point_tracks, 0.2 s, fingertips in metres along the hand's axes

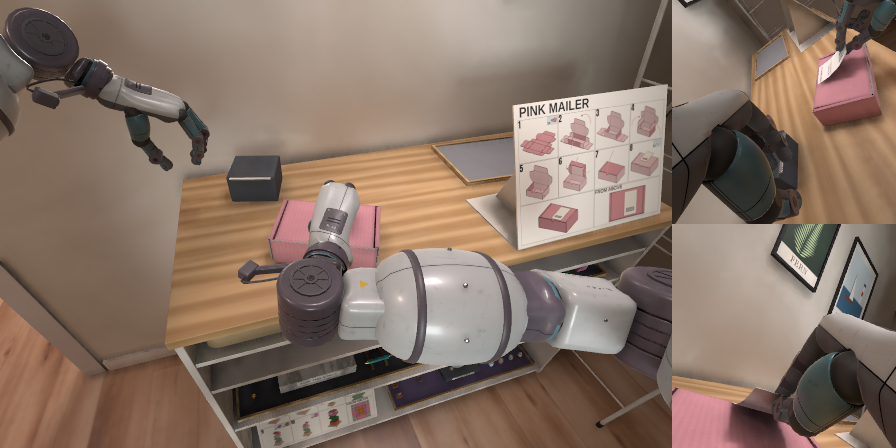R 2 -23 623, 9 -1 100, 31 -95 -4, 0, tips 22 48 152, 25 64 154, 9 55 79. L -314 -133 659, 5 69 73, -93 30 -22, 35, tips 21 -30 153, 30 -86 154, 6 -86 154. Base. Head 4 41. Camera 511, 0 -75 -66
0: (329.7, 209.4, 0.504)
1: (334.5, 216.1, 0.624)
2: (337.7, 206.1, 0.623)
3 thumb: (0.022, 0.048, 0.152)
4 index: (0.025, 0.064, 0.154)
5 middle: (0.009, 0.055, 0.079)
10: (152.1, 100.1, 0.572)
11: (165.0, 160.7, 0.653)
12: (193.3, 153.6, 0.666)
13 thumb: (0.021, -0.030, 0.153)
14 index: (0.030, -0.086, 0.154)
15 middle: (0.006, -0.086, 0.154)
base: (0.000, 0.000, 0.000)
head: (0.071, 0.715)

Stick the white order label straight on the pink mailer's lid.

0: (329.1, 224.4, 0.515)
1: (334.0, 228.3, 0.635)
2: (337.1, 218.5, 0.634)
3 thumb: (0.023, 0.055, 0.149)
4 index: (0.026, 0.055, 0.151)
10: (184.0, 108.1, 0.578)
11: (193.0, 167.8, 0.658)
12: (220.7, 160.5, 0.670)
13 thumb: (0.022, -0.030, 0.153)
head: (0.073, 0.715)
